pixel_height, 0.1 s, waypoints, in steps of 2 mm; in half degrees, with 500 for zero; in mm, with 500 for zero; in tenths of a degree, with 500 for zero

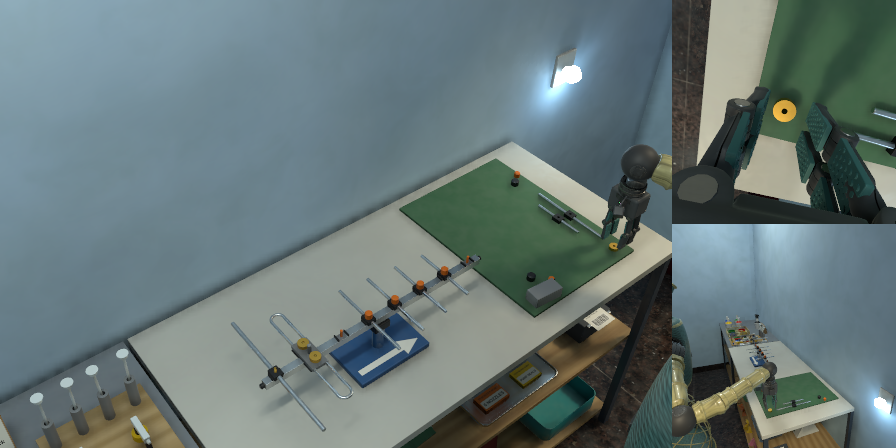R 719 1369 1488, 0 100 -1, -59 1 80, 38. Base. Camera 2231, 0 67 75, 100 0 0

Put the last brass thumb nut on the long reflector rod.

R614240419500500500500 B500500500
